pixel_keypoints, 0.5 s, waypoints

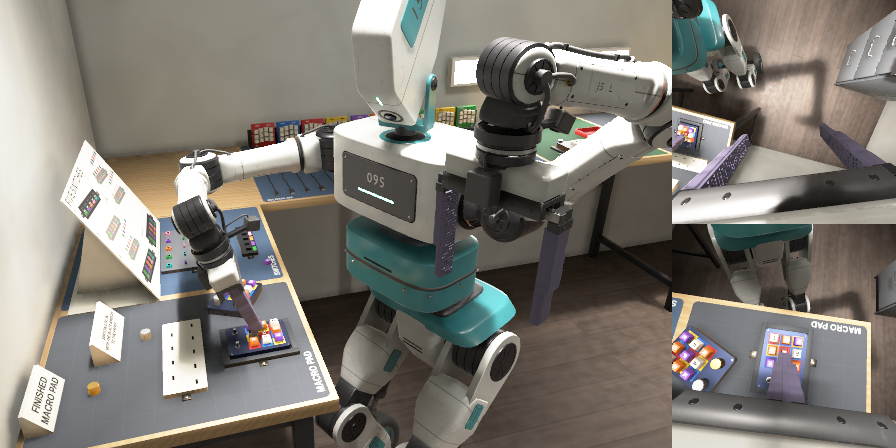R -158 195 1089, 34 80 49, 28 41 -87, 0. L 185 77 680, 1 90 43, 65 32 -69, 128. Base. Camera 1492, -1 -90 -43

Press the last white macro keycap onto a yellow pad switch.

R393590507 L661458500 B500500500
